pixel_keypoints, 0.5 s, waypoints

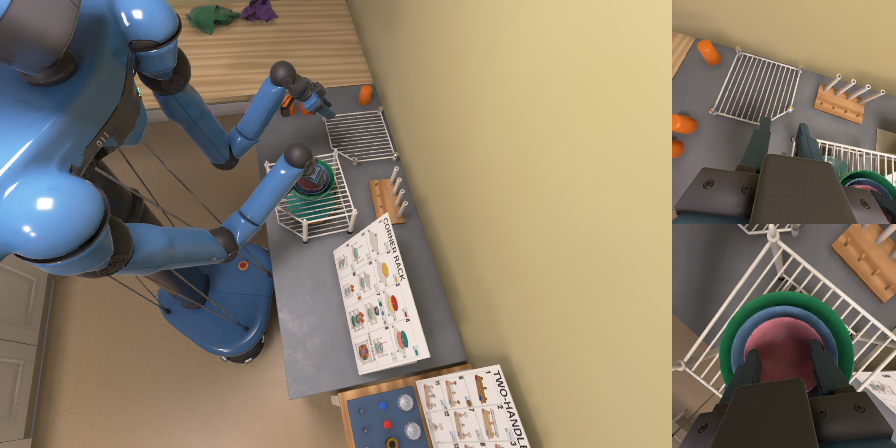R -82 -151 1172, 8 14 99, 90 42 -14, 63. L -24 -378 1176, 56 18 81, 30 87 -40, 34. Base. Camera 1997, 7 -44 -90

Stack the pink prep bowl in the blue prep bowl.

R468416503465425502484438503 B500500500
